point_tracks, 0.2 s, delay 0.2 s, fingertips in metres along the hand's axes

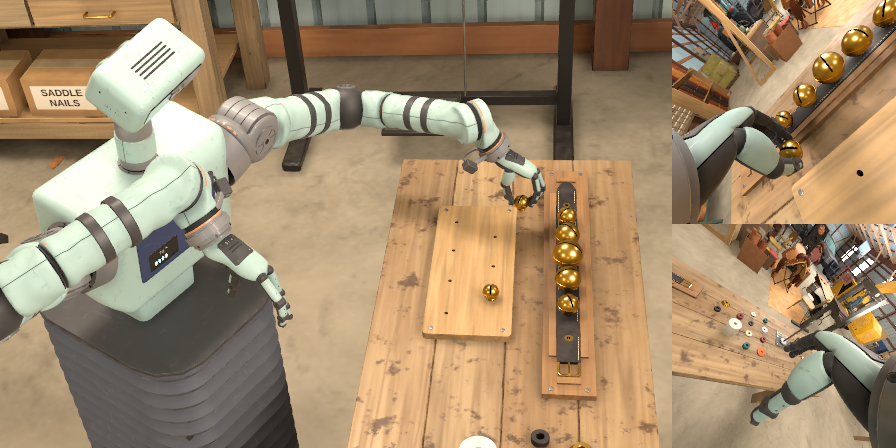R -108 110 1416, 11 78 61, 79 31 -53, 81, tips 13 -10 103, 18 89 104, 3 90 105. L 369 -47 2024, 10 79 61, -98 -2 19, 24, tips 13 -20 104, 18 -57 106, 3 -57 105. Base. Camera 2123, -11 -78 -61
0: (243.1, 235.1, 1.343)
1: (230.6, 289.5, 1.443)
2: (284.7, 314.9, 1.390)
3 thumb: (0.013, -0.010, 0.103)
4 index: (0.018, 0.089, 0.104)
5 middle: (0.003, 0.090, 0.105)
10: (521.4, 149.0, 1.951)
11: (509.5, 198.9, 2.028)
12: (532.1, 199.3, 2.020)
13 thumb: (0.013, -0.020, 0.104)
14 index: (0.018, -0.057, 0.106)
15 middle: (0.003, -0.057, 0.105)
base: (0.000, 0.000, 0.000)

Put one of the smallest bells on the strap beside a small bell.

0: (243.3, 235.3, 1.343)
1: (230.7, 289.7, 1.443)
2: (284.8, 315.1, 1.390)
10: (556.8, 140.1, 1.978)
11: (547.9, 189.6, 2.054)
12: (562.8, 189.7, 2.048)
13 thumb: (0.013, -0.030, 0.102)
14 index: (0.018, -0.052, 0.104)
15 middle: (0.004, -0.054, 0.104)
